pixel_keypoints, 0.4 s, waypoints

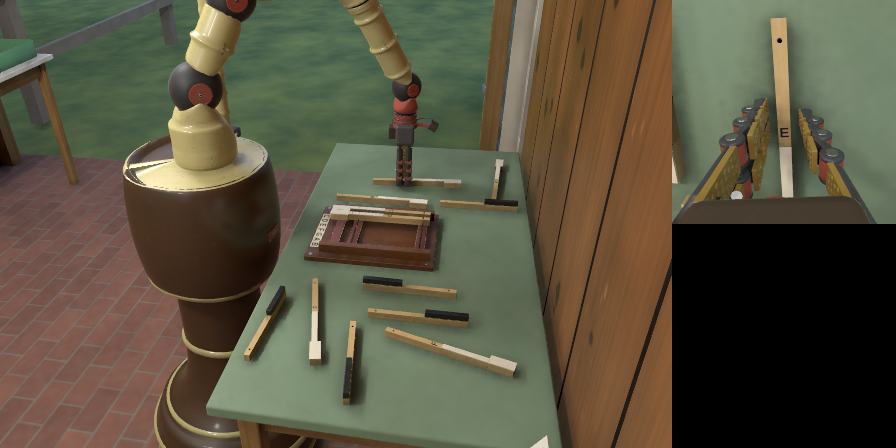R 204 -142 1749, 3 85 52, 13 -52 85, 31. Base. Camera 1640, -3 -85 -52

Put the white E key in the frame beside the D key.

R567373500566430507567426493
